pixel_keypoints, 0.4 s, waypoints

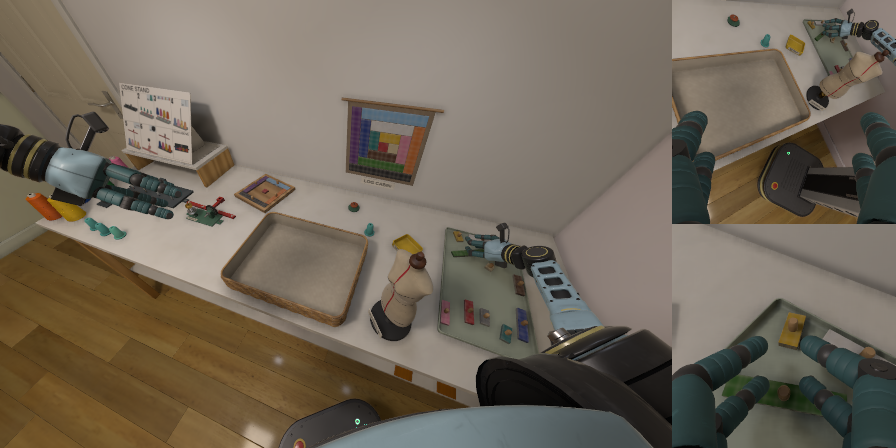R 498 68 810, -21 -16 97, 97 -18 18, 24, tips 19 -20 131, 19 20 131, -19 20 131, -19 -20 131. L -310 -48 408, 70 28 66, 63 21 -75, 112, tips 19 66 131, 19 -66 131, -19 -66 131, -19 66 131. Base. Camera 700, 0 -68 -73

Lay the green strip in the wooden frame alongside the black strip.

R664544511630531511638529509t500504500i500495500m500496500r500506499 L233416499 B500500500
